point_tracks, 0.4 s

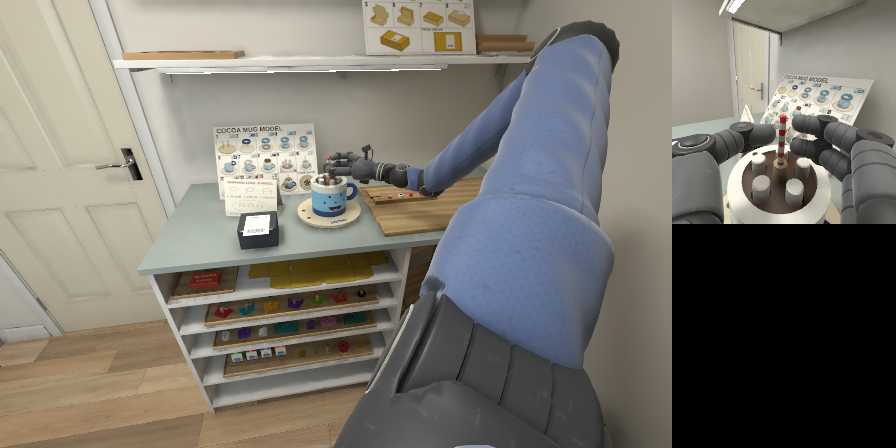R -25 -215 1017, -89 -24 40, 46 -47 75, 16, tips 0 -21 159, 15 18 160, -15 18 160. Base. Head -60 32. Camera 559, 0 -85 -53
0: (359.2, 167.6, 0.969)
1: (325.4, 163.7, 1.003)
2: (330.3, 160.6, 1.030)
3: (0.000, -0.021, 0.159)
4: (0.015, 0.018, 0.160)
5: (-0.015, 0.018, 0.160)
base: (0.000, 0.000, 0.000)
head: (-1.040, 0.553)

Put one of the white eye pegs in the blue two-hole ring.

0: (363.3, 168.4, 0.963)
1: (329.2, 164.6, 0.997)
2: (334.2, 161.3, 1.025)
3: (0.000, -0.020, 0.159)
4: (0.015, 0.019, 0.160)
5: (-0.015, 0.019, 0.160)
